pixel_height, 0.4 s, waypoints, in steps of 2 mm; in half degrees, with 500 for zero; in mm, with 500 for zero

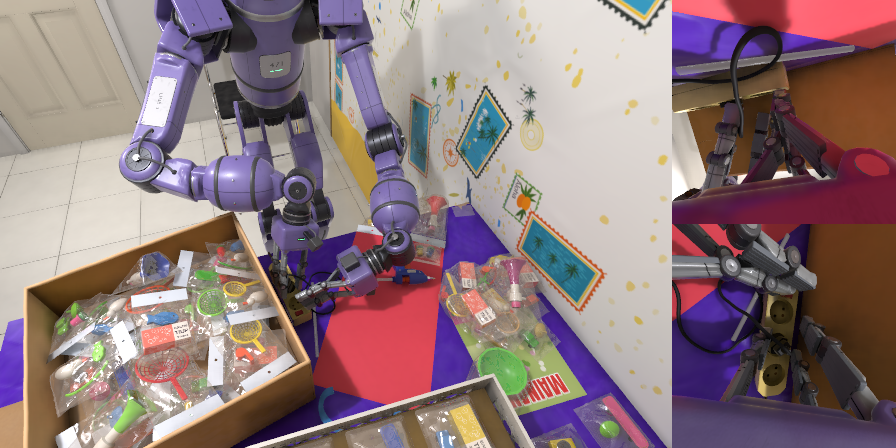R -119 779 507, -14 89 -42, -88 -31 -36, 36. L -73 772 453, -87 31 -38, 39 0 -92, 0. Camera 1568, -1 75 67, 100 1 0

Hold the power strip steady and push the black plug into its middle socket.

R289278398501500499501 L306299396501500499500
